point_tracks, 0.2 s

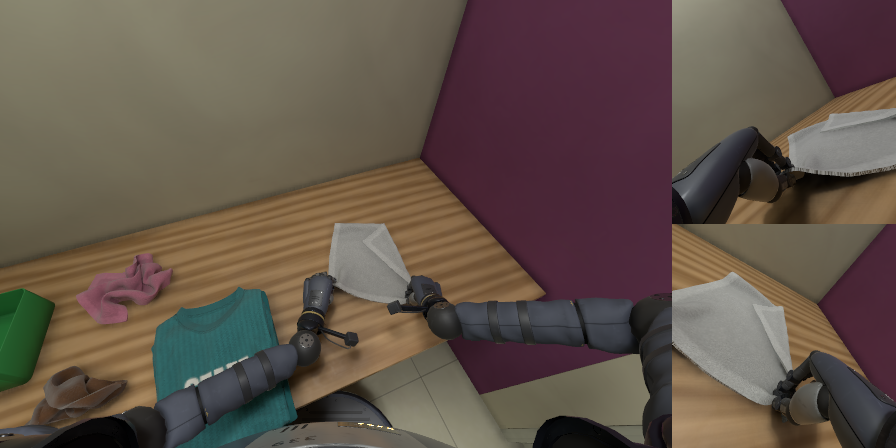R 215 215 768, -5 53 84, 13 -83 54, 0, tips 17 39 125, 22 52 126, 8 52 126, -13 47 122, -27 49 109. L -13 173 772, 20 2 98, -2 100 -1, 0, tips 17 -39 124, 22 -52 126, 3 -45 124, -12 -47 122, -28 -48 109. Base. Head 0 52. Camera 752, 0 -62 -78
0: (422.8, 282.7, 0.666)
1: (409.1, 300.2, 0.762)
2: (409.0, 293.5, 0.773)
3: (0.017, 0.039, 0.125)
4: (0.022, 0.052, 0.126)
5: (0.008, 0.052, 0.126)
6: (-0.013, 0.047, 0.122)
7: (-0.027, 0.049, 0.109)
10: (319.9, 291.9, 0.655)
11: (330.4, 285.5, 0.772)
12: (330.5, 278.6, 0.773)
13: (0.017, -0.039, 0.124)
14: (0.022, -0.052, 0.126)
15: (0.003, -0.045, 0.124)
16: (-0.012, -0.047, 0.122)
17: (-0.028, -0.048, 0.109)
base: (0.000, 0.000, 0.000)
head: (-0.001, 0.901)

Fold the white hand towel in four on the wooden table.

0: (423.2, 282.7, 0.667)
1: (409.5, 300.5, 0.762)
2: (409.3, 293.7, 0.773)
3: (0.021, 0.080, 0.101)
4: (0.019, 0.027, 0.113)
5: (0.005, 0.040, 0.119)
6: (-0.013, 0.048, 0.122)
7: (-0.027, 0.048, 0.109)
10: (320.1, 290.8, 0.654)
11: (330.3, 284.7, 0.771)
12: (330.5, 277.8, 0.771)
13: (0.021, -0.078, 0.101)
14: (0.018, -0.026, 0.113)
15: (0.006, -0.037, 0.119)
